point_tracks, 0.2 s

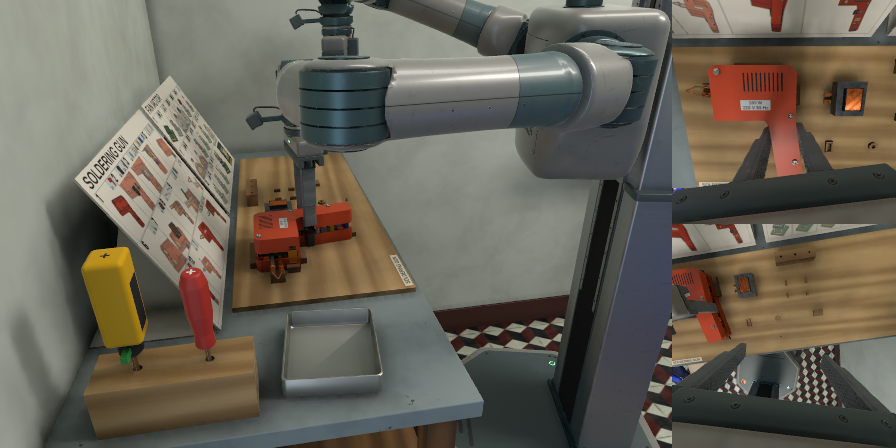R 7 -248 1124, 3 90 43, 13 -43 89, 128. L -58 -19 992, 3 90 43, -29 -40 87, 42. Base. Camera 475, -3 -90 -43
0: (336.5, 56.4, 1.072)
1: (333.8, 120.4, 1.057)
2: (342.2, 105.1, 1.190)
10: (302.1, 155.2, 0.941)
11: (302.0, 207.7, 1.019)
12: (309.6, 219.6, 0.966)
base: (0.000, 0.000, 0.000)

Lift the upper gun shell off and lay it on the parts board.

0: (336.7, 56.4, 1.072)
1: (333.8, 120.4, 1.057)
2: (342.3, 105.1, 1.190)
10: (301.3, 142.8, 0.931)
11: (301.8, 197.7, 1.005)
12: (308.2, 207.2, 0.959)
